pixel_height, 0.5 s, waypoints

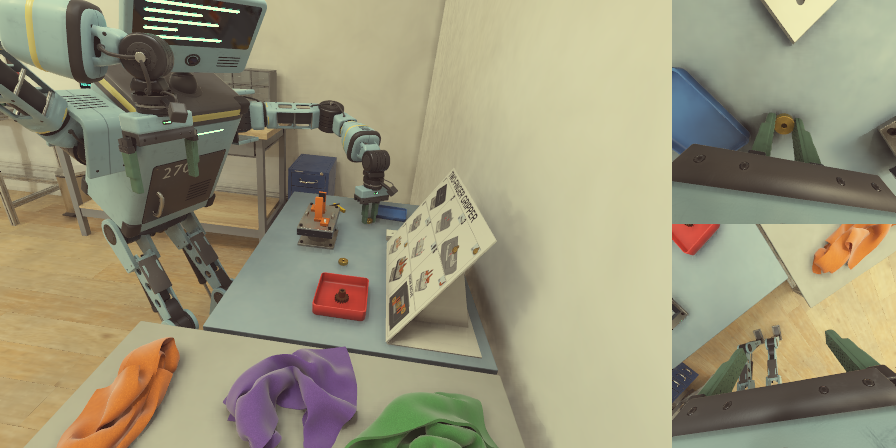R -306 238 632, 0 100 0, -50 0 -87, 110. L 149 516 1088, 0 100 0, -88 0 -47, 24. Base. Camera 531, 3 45 89, 100 -7 0

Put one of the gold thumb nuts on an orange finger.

R166177293 L361203075500484500490
